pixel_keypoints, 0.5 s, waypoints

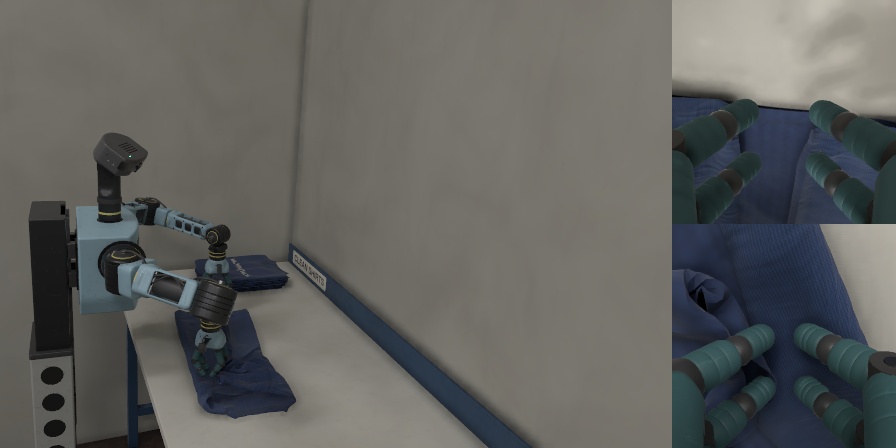R -372 430 1748, -8 96 27, -99 -10 7, 10, tips 18 -13 131, 19 14 131, -19 14 131, -19 -13 131. L -438 250 2165, -9 96 27, 92 -2 38, 28, tips 18 22 131, 19 -22 131, -19 -22 131, -19 22 131. Base. Camera 1750, 9 -96 -27

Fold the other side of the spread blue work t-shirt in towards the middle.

R383636446389693452375694443t500495500i500504500m500504500r500495500 L381555500388600501372601499t500500500i500500500m500500500r500501500 B500500500
